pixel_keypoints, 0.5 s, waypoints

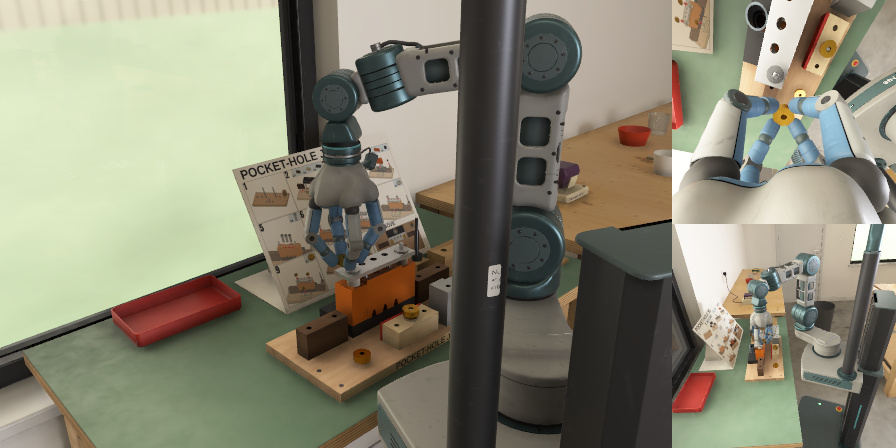R 16 51 1045, 4 93 36, 26 34 -90, 24, tips 0 -22 156, 22 0 157, 0 21 157, -22 0 157. Base. Camera 609, -4 -93 -37

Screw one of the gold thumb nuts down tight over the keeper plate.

R514438544509534532521542553t500508496i486500494m500487494r514500494 B500500500
